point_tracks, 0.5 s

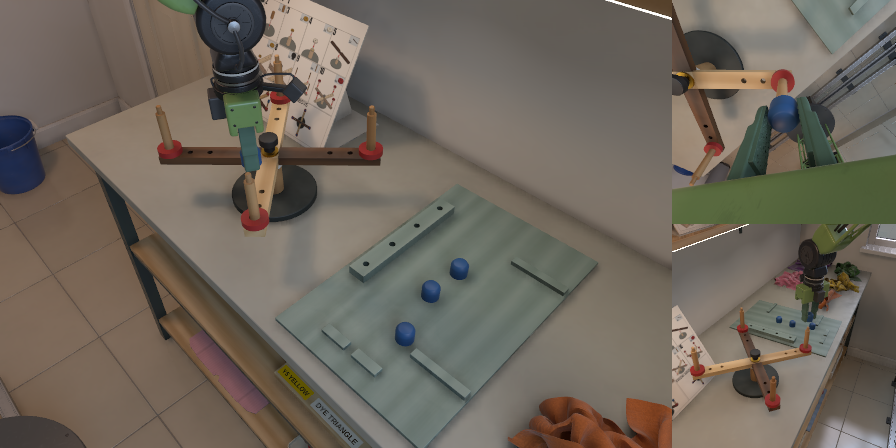R -133 -97 878, 2 72 69, 22 67 -71, 31. Base. Camera 773, -2 -72 -69
0: (239.3, 93.2, 0.795)
1: (248.3, 151.4, 0.896)
2: (252.0, 170.6, 0.860)
base: (0.000, 0.000, 0.000)

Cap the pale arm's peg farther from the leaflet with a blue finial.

0: (236.1, 111.0, 0.819)
1: (245.5, 166.8, 0.917)
2: (248.5, 183.9, 0.886)
